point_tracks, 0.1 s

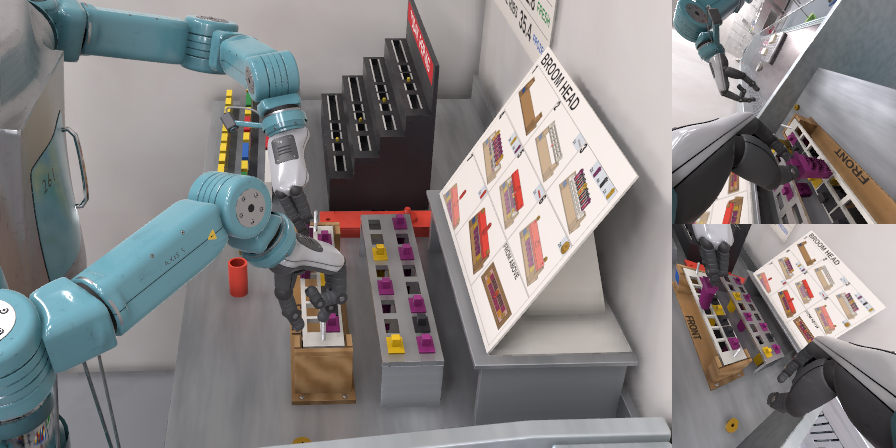R -31 113 1150, -1 85 52, 88 -24 41, 9, tips 15 30 124, 16 64 125, 6 44 74. L -47 1 1379, 28 81 52, -6 -52 85, 1, tips 15 -34 124, 17 -57 126, 7 -44 63. Base. Camera 899, 2 -85 -52
0: (309.8, 232.3, 1.087)
1: (299.4, 318.8, 1.144)
2: (320.6, 312.0, 1.156)
3: (0.015, 0.030, 0.124)
4: (0.016, 0.064, 0.125)
5: (0.006, 0.044, 0.074)
10: (277.8, 154.5, 1.317)
11: (303.0, 219.9, 1.388)
12: (303.5, 227.5, 1.370)
13: (0.015, -0.034, 0.124)
14: (0.017, -0.057, 0.126)
15: (0.007, -0.044, 0.063)
base: (0.000, 0.000, 0.000)

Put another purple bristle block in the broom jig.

0: (309.9, 232.3, 1.087)
1: (299.6, 318.8, 1.144)
2: (320.6, 312.1, 1.156)
3: (0.015, 0.029, 0.124)
4: (0.015, 0.064, 0.125)
5: (0.006, 0.043, 0.074)
10: (282.7, 157.4, 1.314)
11: (307.7, 223.3, 1.384)
12: (308.4, 230.5, 1.366)
13: (0.016, -0.042, 0.122)
14: (0.018, -0.048, 0.123)
15: (0.007, -0.044, 0.064)
